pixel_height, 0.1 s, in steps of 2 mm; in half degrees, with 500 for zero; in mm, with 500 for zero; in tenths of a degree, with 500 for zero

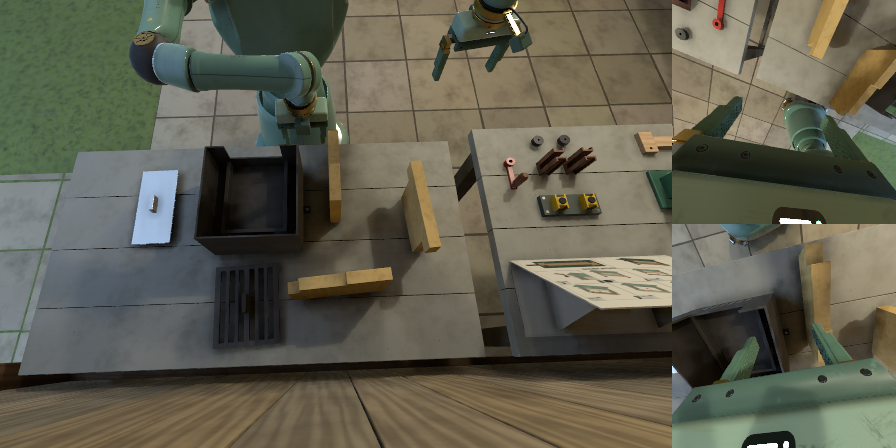R -74 698 483, -1 100 1, 100 1 7, 75. L 273 545 551, -1 100 0, -98 -1 -21, 110. Base. Camera 1645, 0 94 35, 100 0 0

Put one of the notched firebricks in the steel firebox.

R322145465499503499500 L466068550500500499500
